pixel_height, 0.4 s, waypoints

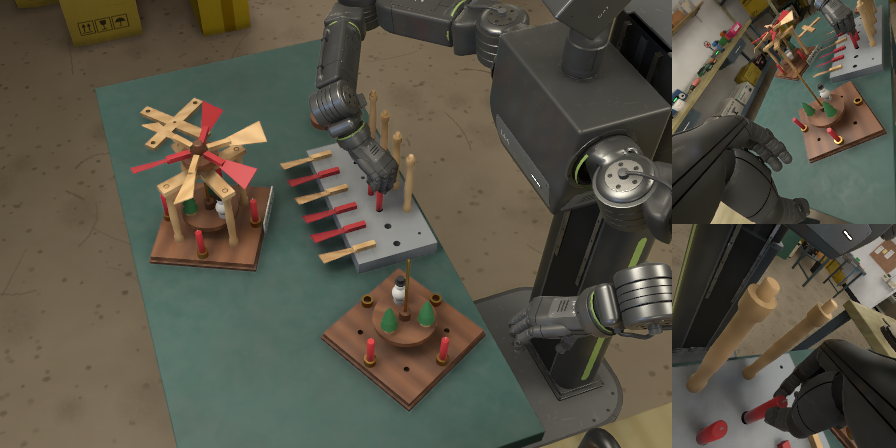R 70 1138 1082, 0 100 0, 83 1 -55, 2, tips 12 29 105, 13 49 106, 5 37 57, -8 33 51, -18 33 46. L 278 968 623, 0 100 0, 90 0 -43, 36, tips 12 -15 104, 18 -63 105, 3 -64 105, -10 -64 102, -23 -66 92. Base. Camera 1233, -1 75 66, 100 1 0

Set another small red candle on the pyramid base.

R396195138500500500498t501511497i502489497m500500496r500501497l500501497 L543339265500500500501t500500500i500500500m500500500r500499500 B500500500
